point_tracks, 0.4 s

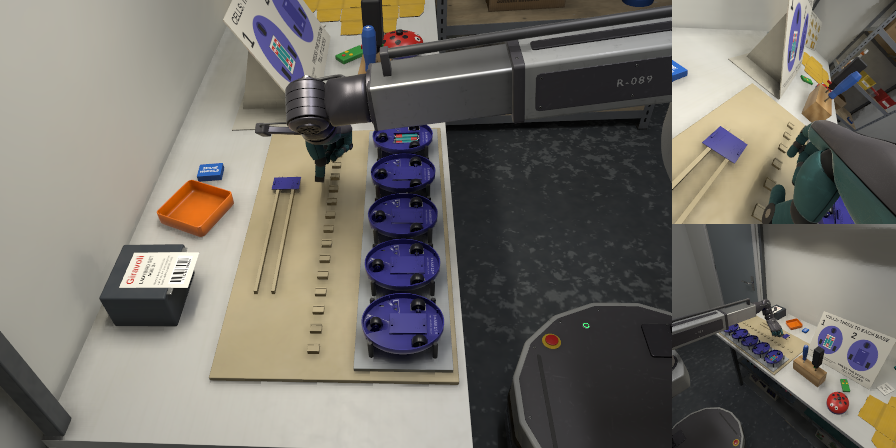R -21 -106 1144, 10 75 65, 16 -66 73, 21, tips 16 20 105, 16 76 105, 7 36 87, -8 31 79, -18 32 71. Base. Camera 778, -10 -72 -69
0: (316.5, 112.7, 1.066)
1: (322.2, 174.1, 1.129)
2: (325.9, 161.2, 1.160)
3: (0.016, 0.020, 0.105)
4: (0.016, 0.076, 0.105)
5: (0.007, 0.036, 0.087)
6: (-0.008, 0.031, 0.079)
7: (-0.018, 0.032, 0.071)
base: (0.000, 0.000, 0.000)

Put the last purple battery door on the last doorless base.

0: (283.1, 122.4, 1.088)
1: (290.9, 180.6, 1.156)
2: (294.2, 167.0, 1.186)
6: (-0.009, 0.031, 0.078)
